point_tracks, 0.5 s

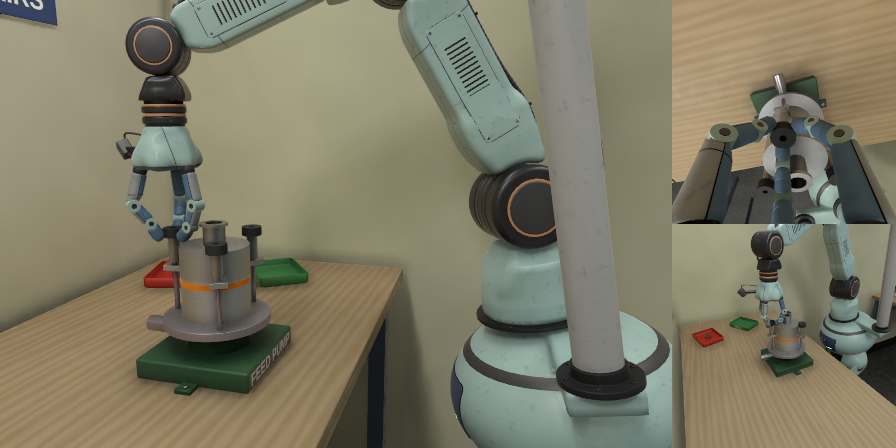R -237 9 755, 1 98 20, 87 -10 48, 23, tips 0 -19 146, 15 9 146, -19 9 146. Base. Camera 356, 0 -98 -20
0: (165.8, 145.7, 0.731)
1: (156.4, 230.7, 0.744)
2: (186.4, 227.5, 0.765)
3: (0.000, -0.019, 0.146)
4: (0.015, 0.009, 0.146)
5: (-0.019, 0.009, 0.146)
base: (0.000, 0.000, 0.000)

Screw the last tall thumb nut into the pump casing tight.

0: (165.2, 135.9, 0.726)
1: (150.3, 222.5, 0.735)
2: (191.3, 217.9, 0.766)
3: (0.000, -0.027, 0.147)
4: (0.024, 0.014, 0.146)
5: (-0.025, 0.013, 0.147)
